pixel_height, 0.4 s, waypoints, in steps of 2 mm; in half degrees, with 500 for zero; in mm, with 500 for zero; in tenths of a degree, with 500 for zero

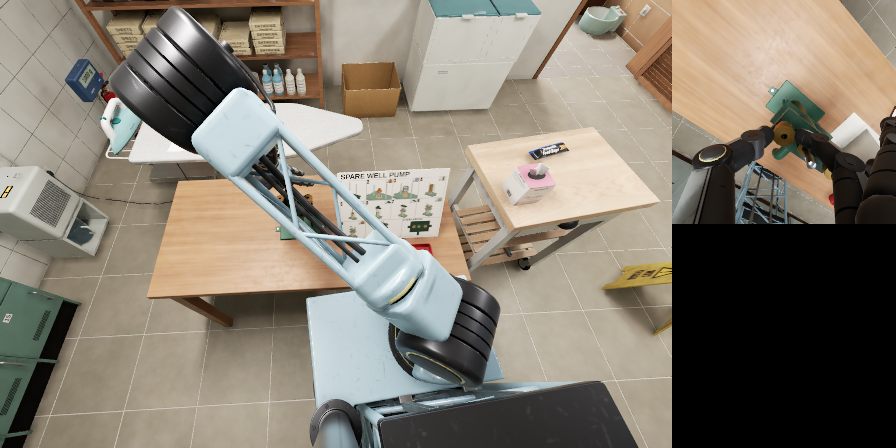R -204 844 588, 0 100 1, 77 -1 64, 26, tips 0 -25 175, 30 122 159, 0 24 178, -30 122 159. Base. Camera 1881, 0 87 49, 100 0 0

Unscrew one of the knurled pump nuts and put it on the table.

R278197518500448500484t500511496i500487509m500483494r500486510 B501500500
